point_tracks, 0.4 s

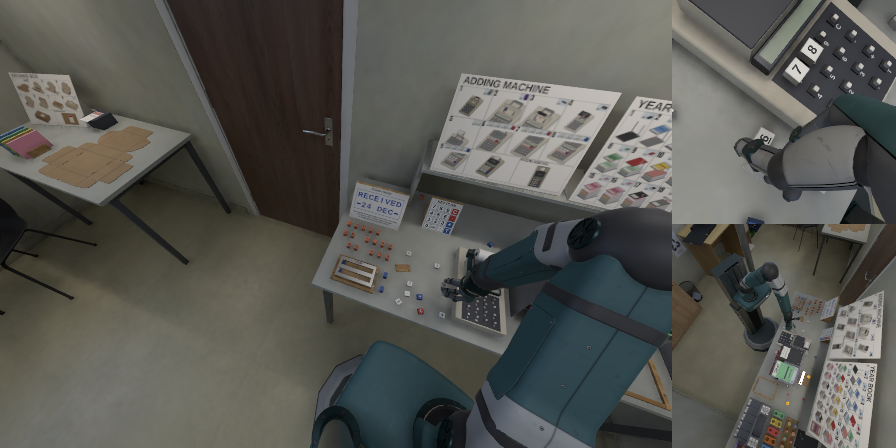R 382 238 798, -51 22 83, 74 60 30, 0, tips 55 48 116, 21 47 121, 6 38 105. Base. Camera 851, 0 -59 -81
0: (477.2, 290.8, 0.699)
1: (440.5, 288.3, 0.795)
2: (443.9, 291.2, 0.801)
3: (0.055, 0.048, 0.116)
4: (0.021, 0.047, 0.121)
5: (0.006, 0.038, 0.105)
base: (0.000, 0.000, 0.000)

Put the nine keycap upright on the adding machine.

0: (515.6, 299.4, 0.664)
1: (473.6, 293.8, 0.767)
2: (477.1, 296.7, 0.772)
3: (0.054, 0.049, 0.116)
4: (0.021, 0.047, 0.122)
